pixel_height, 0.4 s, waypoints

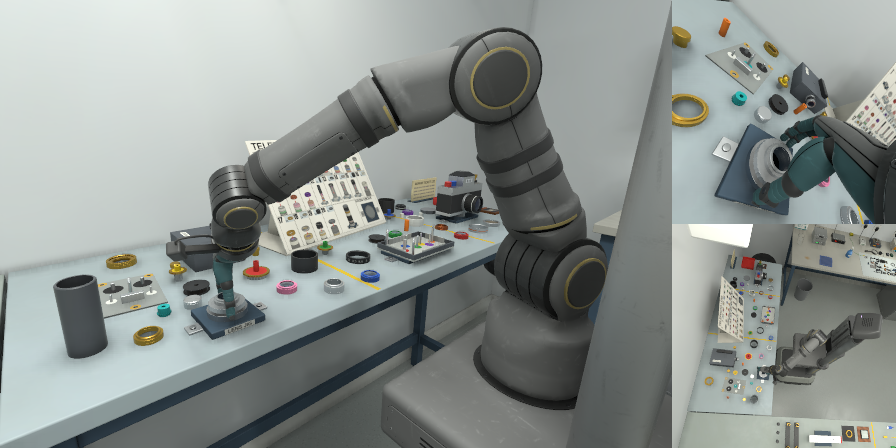R -172 280 533, 0 100 0, -37 0 93, 69, tips 13 -3 105, 20 79 105, 5 80 106. Base. Camera 314, 0 27 96, 100 -2 0

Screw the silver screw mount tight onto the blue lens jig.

R227299033500409500499t500501500i500499500m500500500 B500500500
